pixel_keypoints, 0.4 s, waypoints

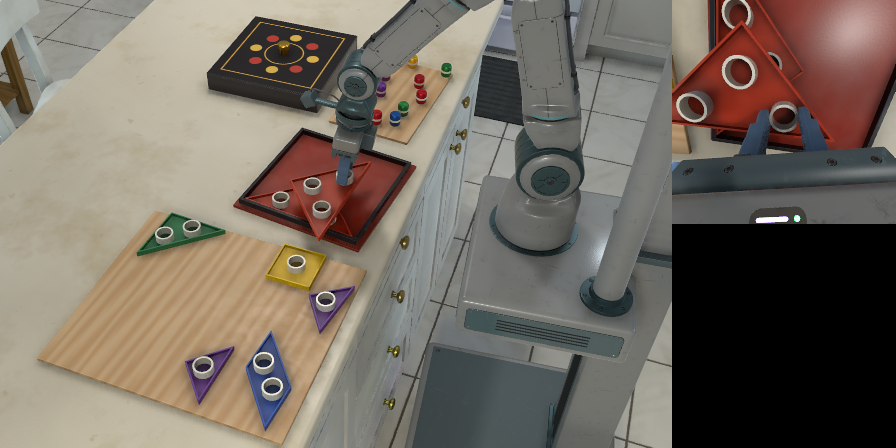R 17 -101 1572, -12 70 70, 23 -67 70, 32. Base. Camera 1096, 0 -72 -69

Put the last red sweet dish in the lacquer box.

R552334526540416528545397523 B500500500
